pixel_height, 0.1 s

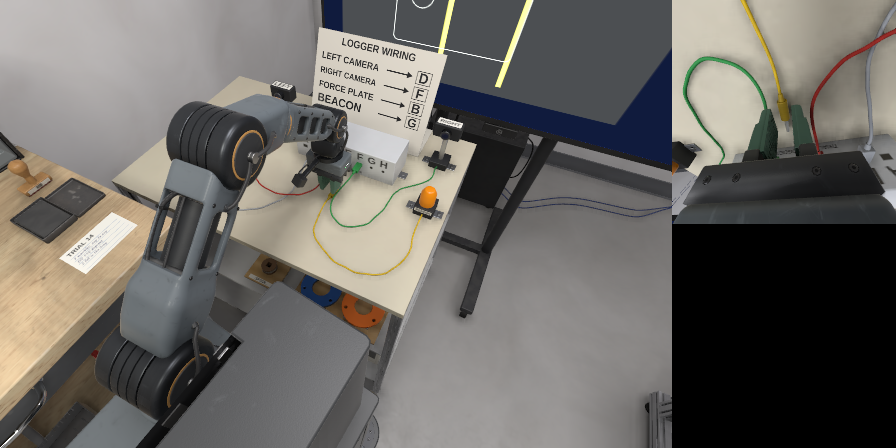R -32 658 623, 0 100 1, -87 0 50, 21. Base. Camera 706, -2 80 60, 100 3 0

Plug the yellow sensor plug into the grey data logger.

R330190022500501500500 B500500500
